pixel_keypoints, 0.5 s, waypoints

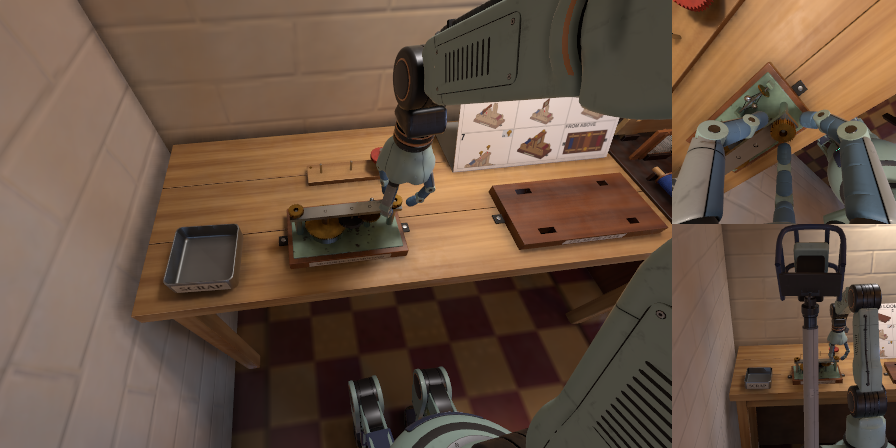R 116 -47 591, -1 55 84, 47 74 -48, 42, tips 0 -29 147, 25 14 146, -24 15 146. Base. Camera 575, 0 -56 -83

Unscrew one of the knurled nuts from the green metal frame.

R571394500551449495565475505t500509500i494497500m505497500 B500500500
